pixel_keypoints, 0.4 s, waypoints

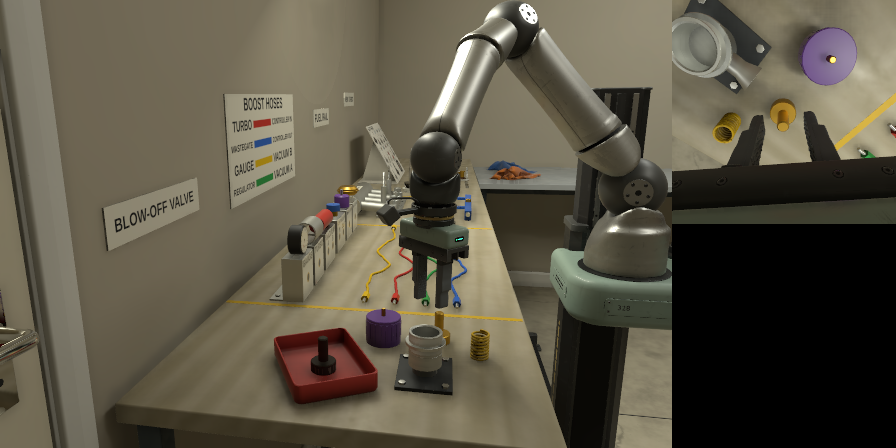R 154 116 869, 1 97 23, -55 -19 81, 40. Base. Camera 400, -1 -97 -23

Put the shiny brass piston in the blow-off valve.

R605501511615615511590600511 B500500500
